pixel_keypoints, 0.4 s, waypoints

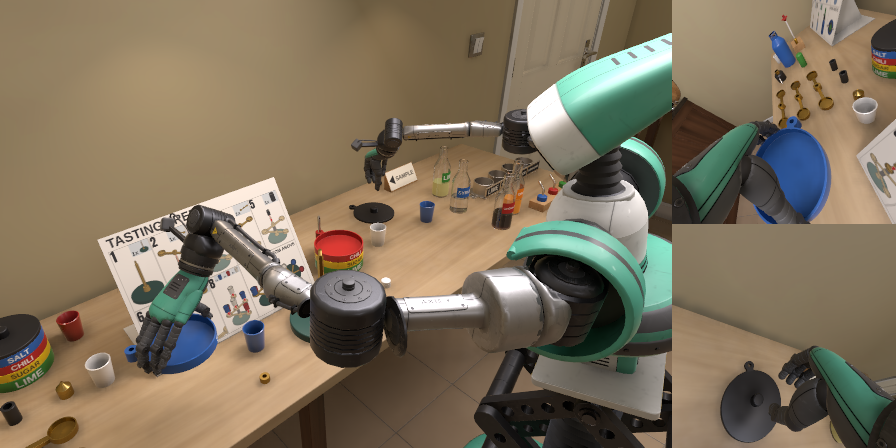R 118 -128 1486, 4 86 51, -31 -48 82, 37, tips 15 21 125, 21 72 125, 4 73 125, -12 73 121, -28 75 109. L -281 206 847, 1 86 52, 57 -43 70, 96, tips 16 24 117, 21 -117 118, 4 -116 120, -13 -112 119, -28 -109 99. Base. Camera 1556, -3 -86 -51

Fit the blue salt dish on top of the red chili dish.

R537383500541444498532431503t500500500i500500500m500501500r500500500l500499500 L365508538402570528347612547t496486504i499516505m500511502r501506502l500499499 B500500500
